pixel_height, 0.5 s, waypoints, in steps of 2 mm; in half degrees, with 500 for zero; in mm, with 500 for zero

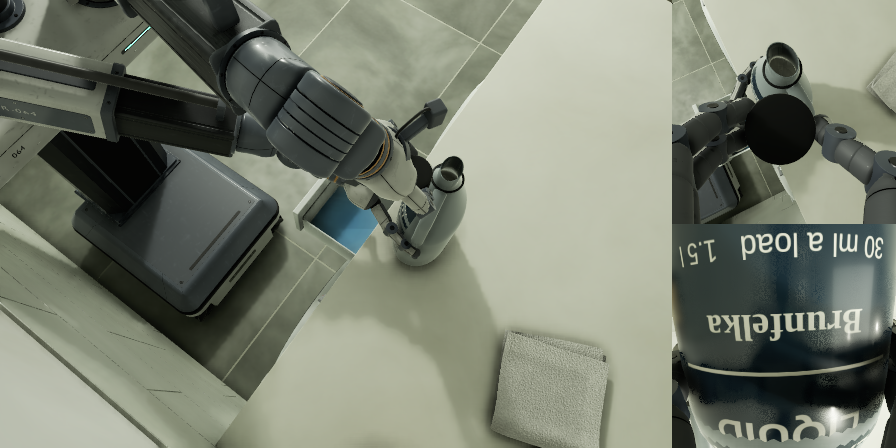R 152 777 301, 88 20 -42, 43 1 90, 126, tips 0 -72 146, 12 73 146, -12 73 146. L 95 562 267, 45 86 22, 44 1 -90, 38, tips 0 26 145, 12 -28 146, -12 -31 146. Camera 1777, 0 94 34, 100 0 0

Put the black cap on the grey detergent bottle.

R426212498500500500487t500532506i500471505m500473505 L423171607500503500485t500473490i500523493m500521494
